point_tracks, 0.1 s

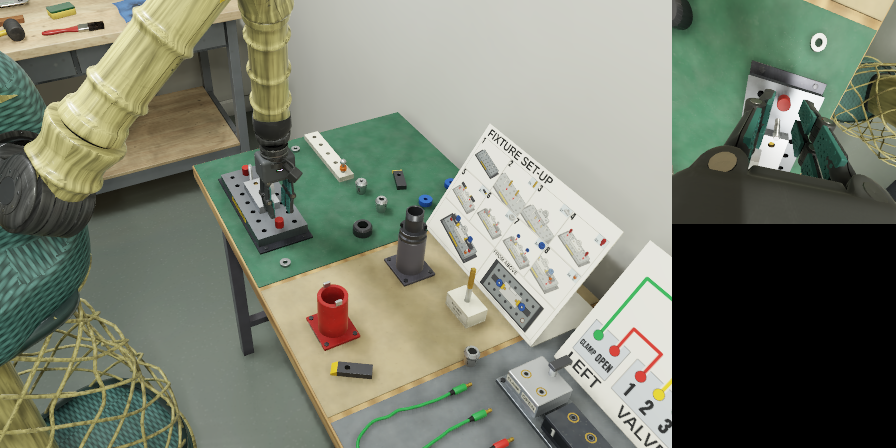R -138 -47 1491, 0 76 65, -90 28 -33, 34. Camera 1894, 0 -75 -66
0: (274.1, 161.9, 1.413)
1: (287.5, 200.2, 1.500)
2: (266.7, 206.3, 1.482)

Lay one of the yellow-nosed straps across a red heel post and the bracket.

0: (283.2, 165.0, 1.403)
1: (296.5, 204.1, 1.488)
2: (274.8, 208.9, 1.474)
